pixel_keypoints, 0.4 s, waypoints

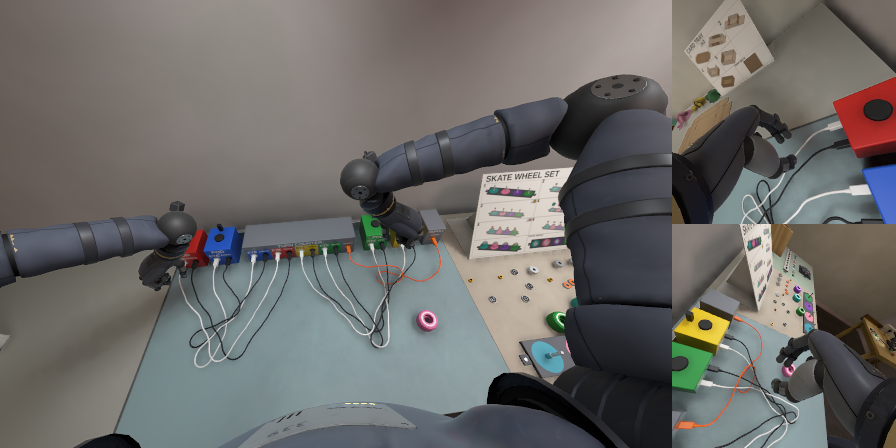R 151 34 559, 1 60 80, 99 8 -7, 25, tips 15 27 125, 24 67 125, 6 67 125, -10 41 66, -22 40 59. L -451 148 626, -1 63 78, 93 -27 23, 26, tips 15 -26 124, 23 -67 125, 7 -67 125, -10 -40 66, -22 -40 59. Base. Head -7 50. Camera 681, 0 -64 -77

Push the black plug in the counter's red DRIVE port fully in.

R571471500548518501569520500t500500500i500501500r500500500l500500500 L374536542402564537383573536t500500501i500500500m500500501l500500499 B500500500
